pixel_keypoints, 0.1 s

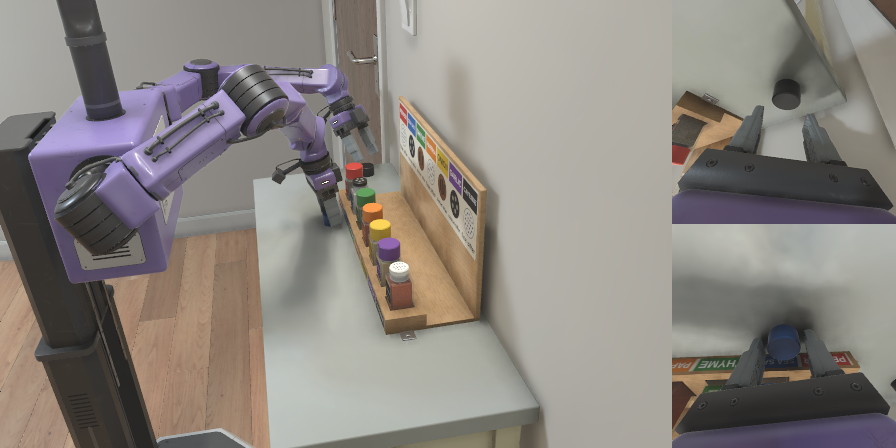R -11 -23 1392, 25 82 51, -31 -44 84, 54. L 78 -189 1607, 45 89 10, 66 -40 64, 54. Base. Camera 660, -7 -88 -47

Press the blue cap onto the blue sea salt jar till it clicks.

R481417500496488513492479488 L508333500 B500500500
